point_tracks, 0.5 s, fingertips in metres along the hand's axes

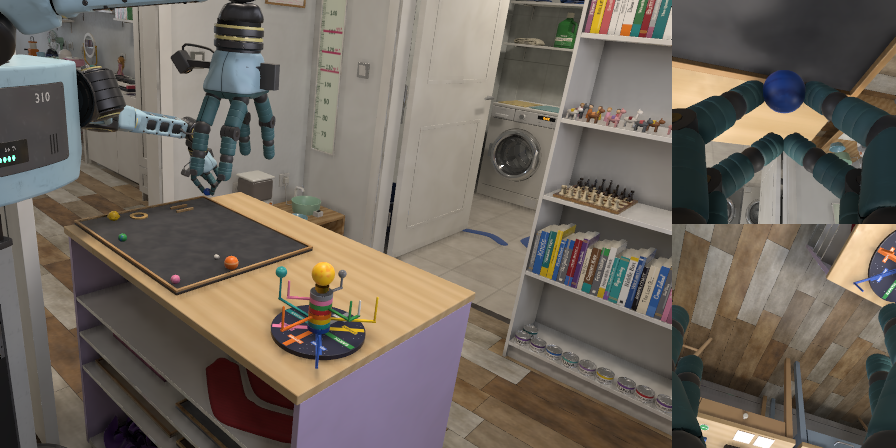R -131 -88 710, -9 94 34, 29 -30 91, 112, tips 19 -66 131, 19 66 131, -19 66 131, -19 -66 131. L -414 -122 1790, 11 75 66, -88 -24 42, 20, tips 18 18 131, 19 -18 131, -19 -7 127, -19 7 127. Base. Camera 1400, 9 -93 -35
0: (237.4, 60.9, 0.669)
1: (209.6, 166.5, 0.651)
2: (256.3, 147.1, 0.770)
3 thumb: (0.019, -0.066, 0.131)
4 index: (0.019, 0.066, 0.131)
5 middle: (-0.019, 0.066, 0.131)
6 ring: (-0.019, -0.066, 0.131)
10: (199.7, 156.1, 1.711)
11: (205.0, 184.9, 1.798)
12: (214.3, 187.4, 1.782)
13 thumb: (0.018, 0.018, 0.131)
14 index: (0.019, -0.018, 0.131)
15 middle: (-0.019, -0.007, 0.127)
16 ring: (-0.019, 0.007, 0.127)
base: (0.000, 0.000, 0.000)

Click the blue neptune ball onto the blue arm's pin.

0: (239.9, 65.4, 0.661)
1: (211.7, 172.7, 0.643)
2: (258.7, 151.5, 0.762)
10: (200.3, 155.3, 1.702)
11: (207.2, 184.5, 1.787)
12: (213.2, 186.2, 1.777)
13 thumb: (0.018, 0.009, 0.128)
14 index: (0.019, -0.004, 0.126)
15 middle: (-0.019, -0.006, 0.127)
16 ring: (-0.019, 0.006, 0.127)
base: (0.073, -0.092, 0.002)
